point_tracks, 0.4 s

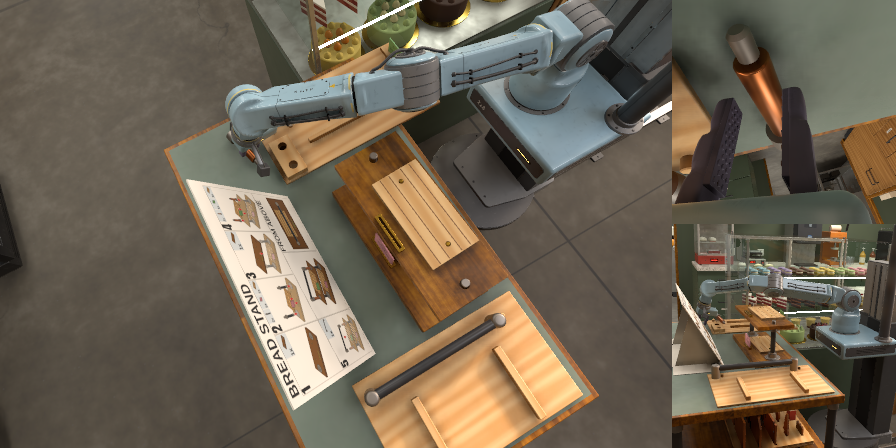R -229 -183 938, -28 24 93, -73 57 -37, 29. Base. Camera 853, -5 -32 -95
0: (246.6, 127.1, 0.827)
1: (251.7, 145.2, 0.947)
2: (235.5, 155.1, 0.929)
base: (0.000, 0.000, 0.000)

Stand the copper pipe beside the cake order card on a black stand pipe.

0: (246.2, 129.7, 0.837)
1: (251.3, 147.3, 0.958)
2: (235.3, 157.2, 0.939)
